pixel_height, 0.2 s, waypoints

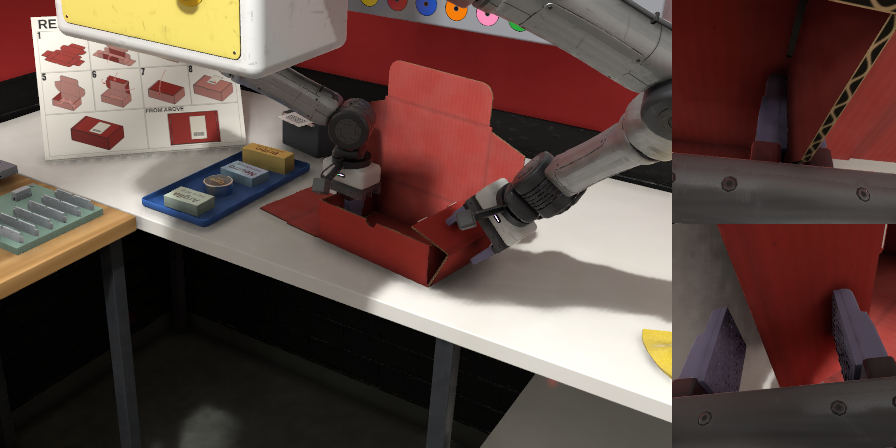R 231 630 1226, -50 73 46, -54 -68 49, 62. L 43 681 1400, 1 100 1, -74 0 67, 3. Camera 701, 1 45 89, 100 -3 0

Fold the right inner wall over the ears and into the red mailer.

R470236071500500500500 L349219010499499501497
